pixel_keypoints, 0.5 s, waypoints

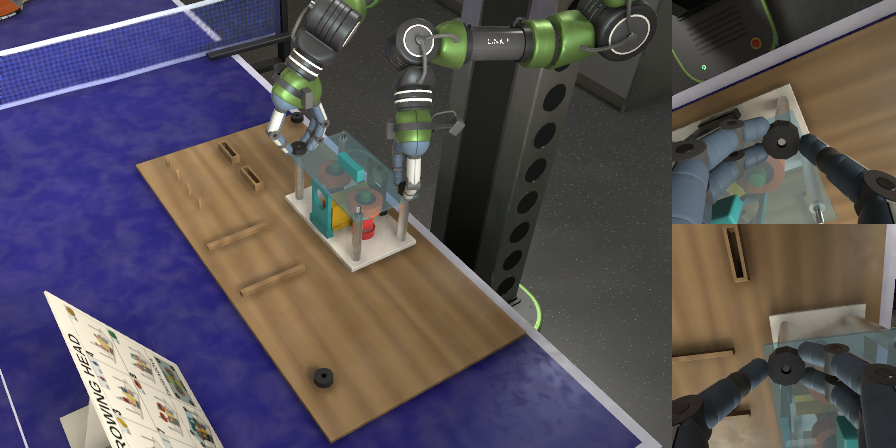R -70 -146 1305, -2 75 66, 86 -32 39, 23, tips 0 -20 145, 12 19 146, -12 20 146. L 120 -67 1220, -2 75 67, 8 67 -74, 22, tips 0 20 145, 12 -20 147, -12 -19 146. Base. Camera 901, 2 -75 -66

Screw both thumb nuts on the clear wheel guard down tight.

R460294499449383502474377497t500497500i500503500m500503500 L575352500567452498571428501t500503500i500497500m500497500 B500500500
